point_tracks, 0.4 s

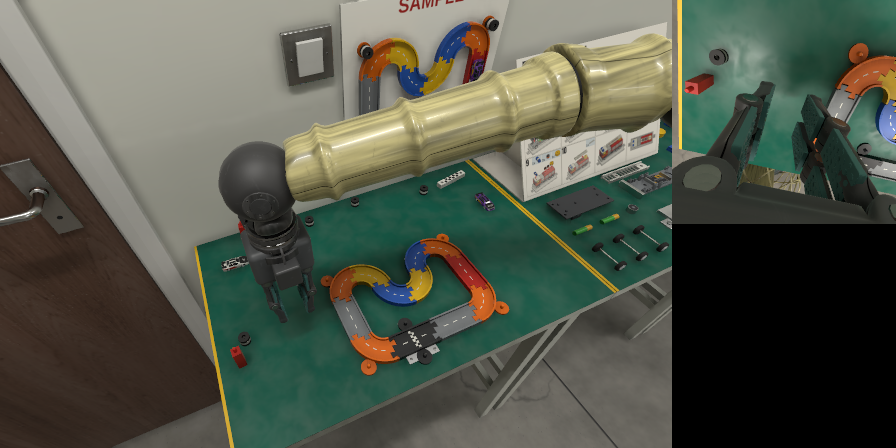R -68 115 562, 6 70 71, 92 -31 22, 30. Base. Camera 583, -5 -69 -72
0: (277.0, 246.8, 0.477)
1: (275.3, 303.1, 0.557)
2: (305.9, 291.5, 0.568)
base: (0.000, 0.000, 0.000)

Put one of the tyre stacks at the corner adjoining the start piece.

0: (212.4, 271.2, 0.482)
1: (219.4, 322.7, 0.563)
2: (250.7, 311.0, 0.575)
